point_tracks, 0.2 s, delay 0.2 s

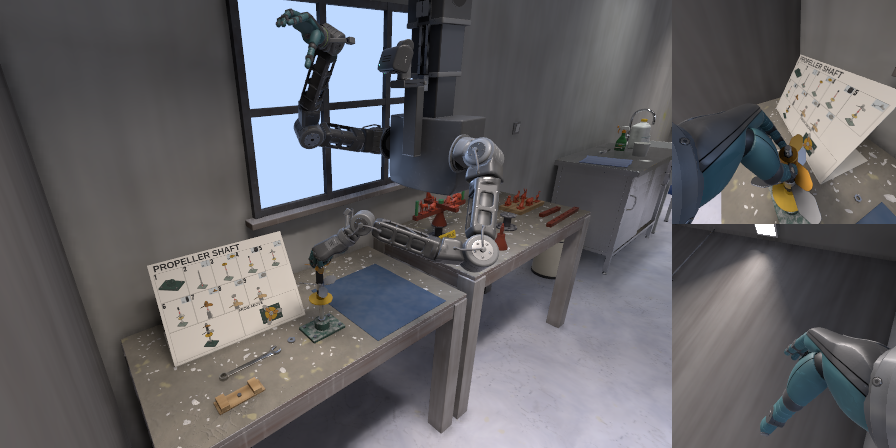R -98 -468 942, -29 82 -48, -36 -56 -74, 96, tips 15 -12 123, 21 106 124, 4 106 125, -13 107 122. L -56 134 1228, -21 66 72, 88 -19 44, 15, tips 17 -25 124, 15 -66 125, 7 -44 63, -10 -42 56. Base. Camera 851, -3 -93 -37
0: (312.3, 17.6, 1.000)
1: (306.7, 63.0, 0.985)
2: (287.3, 21.2, 0.898)
3: (0.015, -0.012, 0.123)
4: (0.021, 0.106, 0.124)
5: (0.004, 0.106, 0.125)
6: (-0.013, 0.107, 0.122)
10: (325.3, 240.4, 1.142)
11: (323.1, 261.4, 1.236)
12: (313.8, 263.9, 1.221)
13: (0.017, -0.025, 0.124)
14: (0.015, -0.066, 0.125)
15: (0.007, -0.044, 0.063)
16: (-0.010, -0.042, 0.056)
base: (0.000, 0.000, 0.000)

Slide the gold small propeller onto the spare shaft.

0: (312.3, 17.6, 1.000)
1: (306.7, 62.9, 0.985)
2: (287.3, 21.2, 0.898)
10: (325.6, 240.5, 1.141)
11: (326.2, 260.9, 1.239)
12: (311.2, 264.9, 1.215)
13: (0.015, -0.009, 0.124)
14: (0.015, -0.079, 0.125)
15: (0.006, -0.043, 0.071)
16: (-0.010, -0.040, 0.062)
